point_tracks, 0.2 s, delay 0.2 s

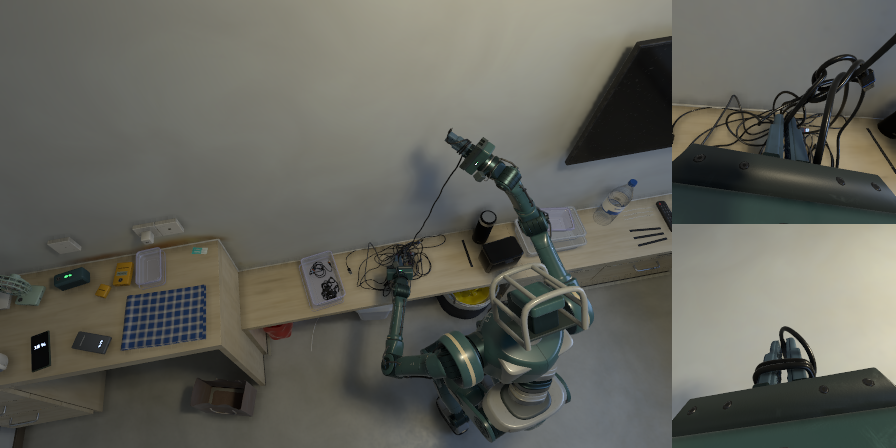R 349 -261 1356, -80 -60 9, 24 -45 -86, 9. L 280 157 2013, 5 -58 81, 100 -2 -8, 4. Base. Camera 1998, -7 -50 -86
0: (482.4, 160.4, 1.345)
1: (447.7, 140.1, 1.368)
2: (452.1, 134.2, 1.343)
10: (398.8, 275.8, 1.916)
11: (399.9, 257.7, 2.012)
12: (394.4, 257.8, 2.014)
base: (0.000, 0.000, 0.000)

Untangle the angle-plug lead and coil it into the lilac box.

0: (467.8, 163.4, 1.344)
1: (433.1, 143.5, 1.369)
2: (435.7, 139.4, 1.352)
10: (400.6, 276.4, 1.929)
11: (404.9, 258.4, 2.025)
12: (392.6, 258.5, 2.029)
